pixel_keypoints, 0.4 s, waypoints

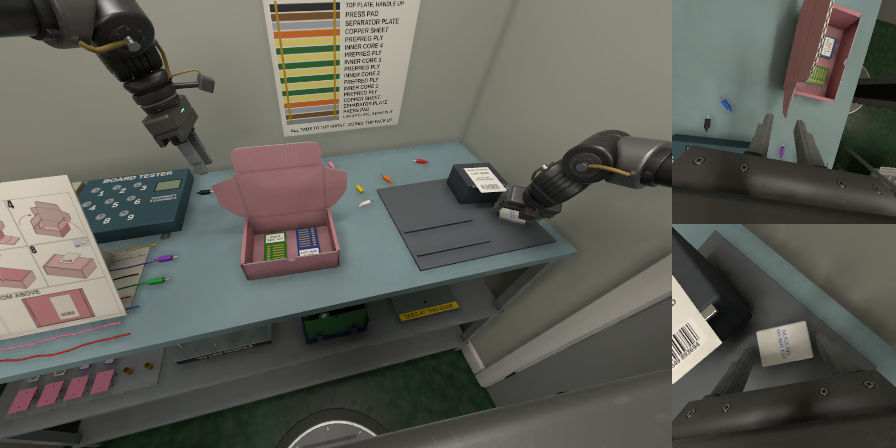R 508 -28 731, 18 29 94, 93 28 -26, 86. L -281 -128 540, 21 68 70, 18 68 -71, 30. Base. Head -10 47. Camera 540, 0 -68 -73

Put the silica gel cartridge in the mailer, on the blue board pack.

R698460501657478499693491502 L329324500 B500500500
